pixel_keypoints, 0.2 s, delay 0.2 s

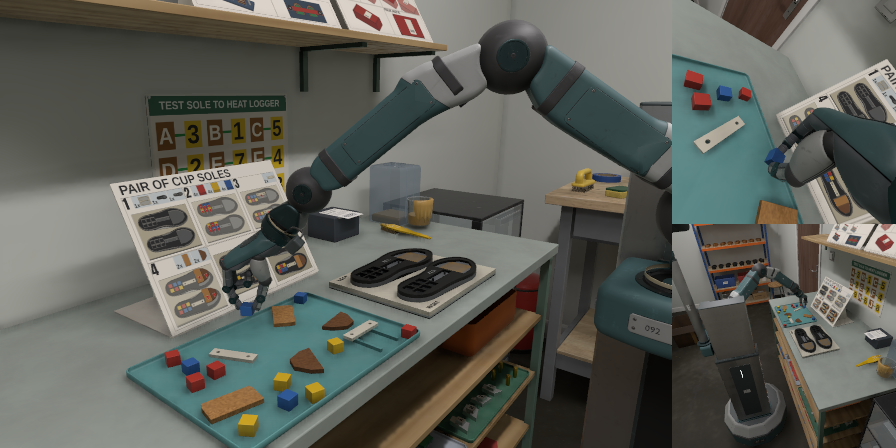R -157 140 881, 1 94 34, -99 -4 12, 7, tips 15 31 124, 16 62 125, 7 44 65. Base. Camera 422, 0 -97 -25

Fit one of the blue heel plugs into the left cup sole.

R452498586460586581451584583t501510498i502490498m500501498 B500500500
